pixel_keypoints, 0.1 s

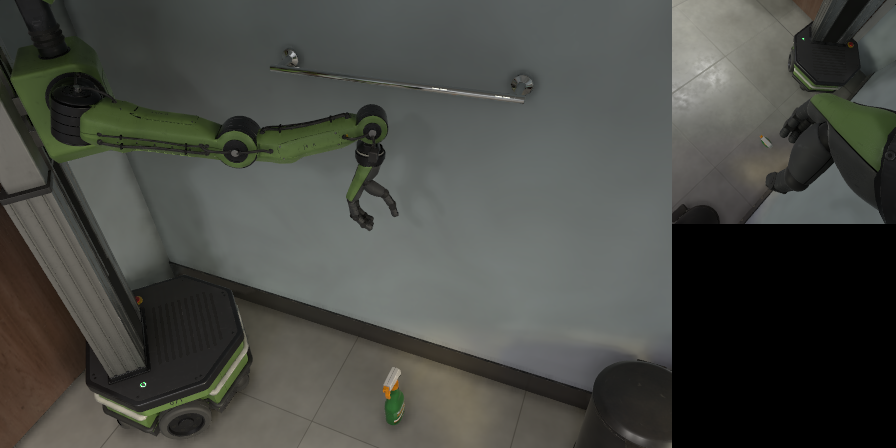R 101 -14 1299, 58 75 33, -79 39 48, 54, tips 15 12 124, 21 81 126, 4 81 125, -12 82 122. Camera 1684, -11 -75 -65

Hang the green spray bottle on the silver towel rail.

R515440511557491511531510511t500499500i500501500m500500500r500500500
